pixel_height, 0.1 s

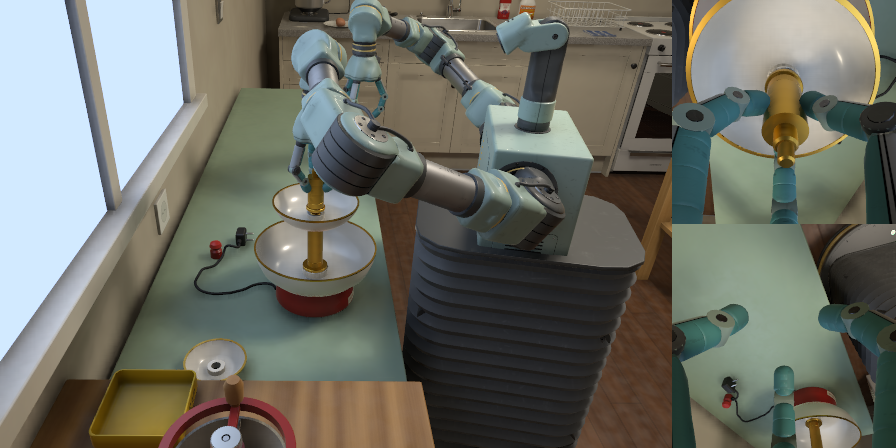R 79 468 1409, 0 100 0, 58 0 -82, 59, tips 0 -38 146, 32 19 146, -33 19 146. L -25 464 964, -1 100 -2, -76 -2 -65, 26, tips 0 22 146, 18 -10 146, -18 -10 146. Base. Camera 733, 1 50 87, 100 -3 0

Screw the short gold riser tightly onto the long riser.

R360111264500500500499t500500500i500500500m500500500 L316182269501575500485t500485494i483510491m518509491 B500500500
